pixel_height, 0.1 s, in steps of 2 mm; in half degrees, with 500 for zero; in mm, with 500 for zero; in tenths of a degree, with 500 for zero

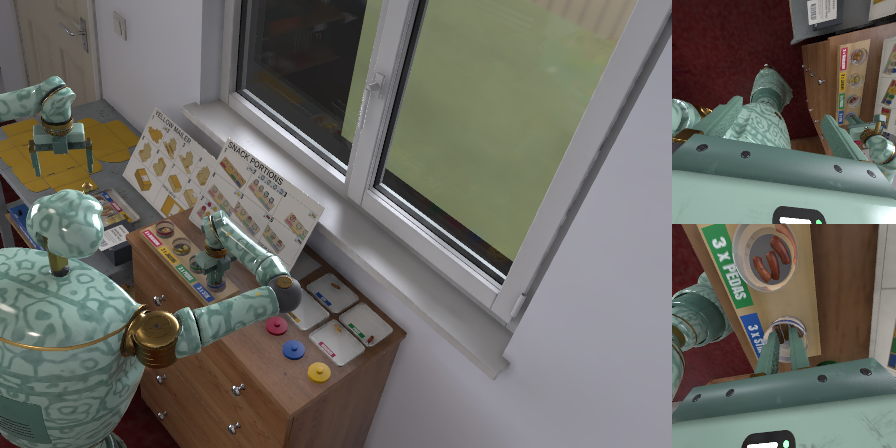R -128 1406 1311, 0 100 0, 73 0 69, 15. L -516 1073 1322, 0 100 0, 95 0 32, 110. Base. Camera 2404, 10 65 75, 99 -16 0

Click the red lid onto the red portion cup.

R214279500 L063168666
